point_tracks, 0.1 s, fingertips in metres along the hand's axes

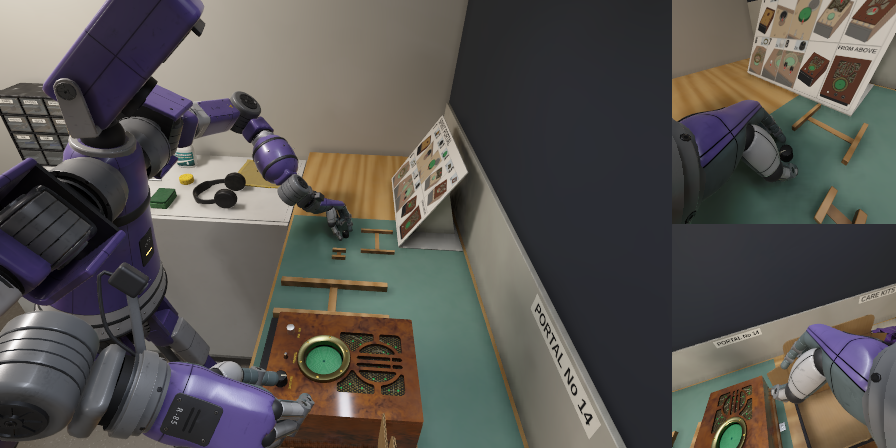R -54 177 415, 38 23 90, 83 34 -44, 17, tips 15 24 125, 15 69 126, 6 44 74, -10 40 66. L 27 24 1207, 40 87 29, -56 48 -68, 25, tips 15 -19 125, 15 -75 126, 6 -43 74, -10 -40 66. Base. Camera 1641, 2 -81 -58
0: (209.0, 411.9, 0.308)
1: (270.7, 380.3, 0.423)
2: (297.8, 398.9, 0.407)
3 thumb: (0.015, 0.024, 0.125)
4 index: (0.015, 0.069, 0.126)
5 middle: (0.006, 0.044, 0.074)
6 ring: (-0.010, 0.040, 0.066)
10: (328.3, 196.2, 1.173)
11: (339.8, 234.3, 1.192)
12: (347.7, 227.3, 1.223)
13 thumb: (0.015, -0.019, 0.125)
14 index: (0.015, -0.075, 0.126)
15 middle: (0.006, -0.043, 0.074)
16 ring: (-0.010, -0.040, 0.066)
base: (0.000, 0.000, 0.000)

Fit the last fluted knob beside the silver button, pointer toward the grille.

0: (208.9, 412.2, 0.307)
1: (270.6, 380.5, 0.423)
2: (297.9, 399.1, 0.407)
10: (328.3, 196.2, 1.173)
11: (340.4, 233.8, 1.194)
12: (347.2, 227.7, 1.220)
13 thumb: (0.015, -0.026, 0.125)
14 index: (0.015, -0.069, 0.126)
